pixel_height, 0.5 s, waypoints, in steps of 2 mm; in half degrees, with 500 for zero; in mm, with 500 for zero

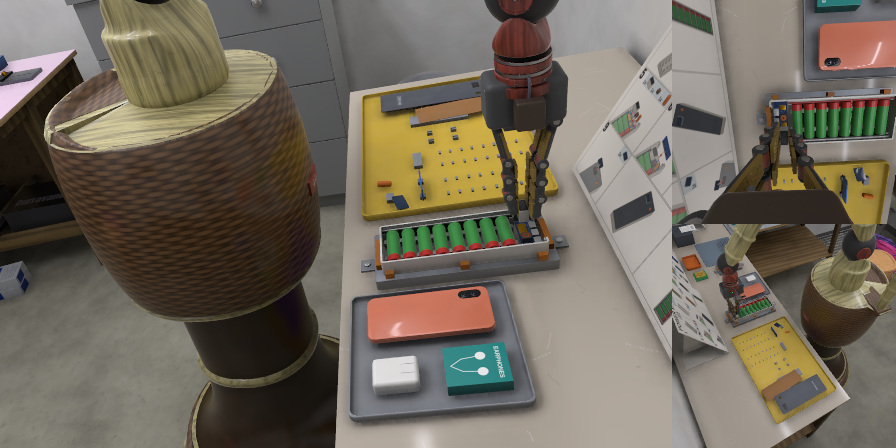R 159 481 662, -1 100 1, -100 -1 4, 12. Camera 1314, -11 58 81, 98 19 0

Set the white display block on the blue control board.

R521209407499499499510
